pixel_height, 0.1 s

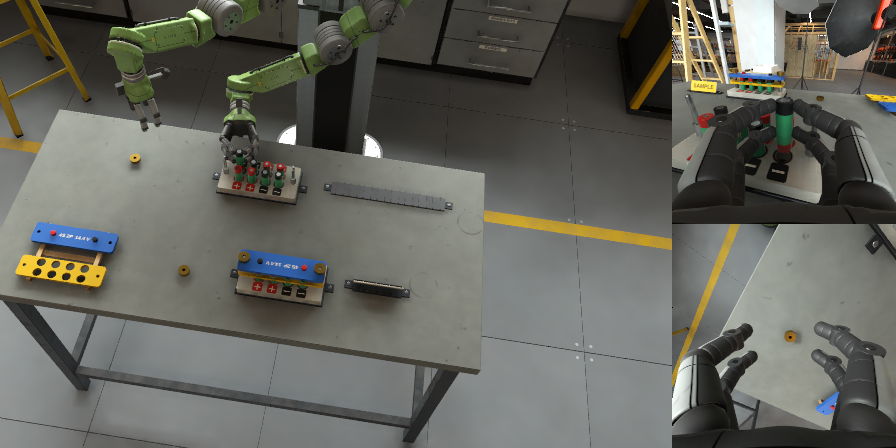R -434 1392 1214, 0 100 0, 50 0 -87, 68, tips 18 -42 146, 18 42 147, -18 42 147, -18 -42 147. L -174 1458 1139, 7 0 -100, -100 0 -7, 15, tips 18 16 146, 18 -15 146, -18 -15 146, -18 16 146. Base. Camera 1548, 5 84 53, 100 -6 0

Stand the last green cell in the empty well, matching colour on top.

R144113155500500500499t500500499i500500500m500500500r500500500 L239156080501500500485t500488495i500517493m500518491r500481492 B500500500
